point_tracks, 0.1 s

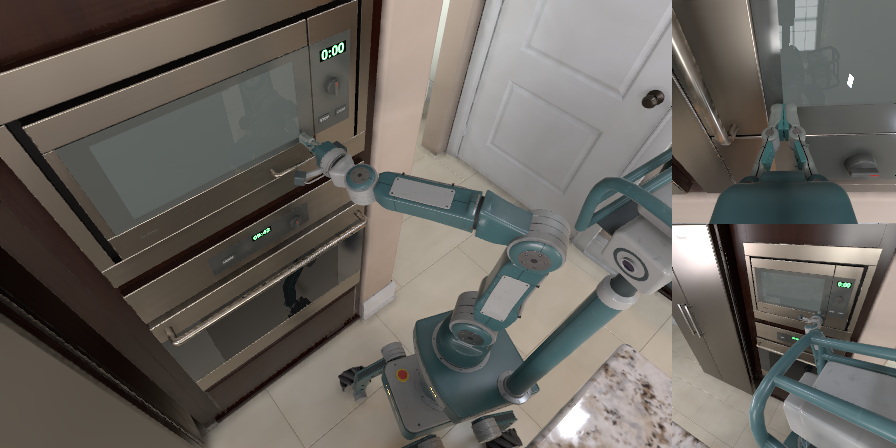R -75 -201 991, -66 -59 47, -2 -61 -79, 0. Base. Camera 2029, -1 -61 -79
0: (336.8, 164.2, 0.935)
1: (303.3, 140.8, 0.999)
2: (302.6, 134.3, 0.983)
base: (0.000, 0.000, 0.000)

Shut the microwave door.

0: (338.5, 166.4, 0.931)
1: (305.4, 146.7, 1.005)
2: (304.0, 131.9, 0.970)
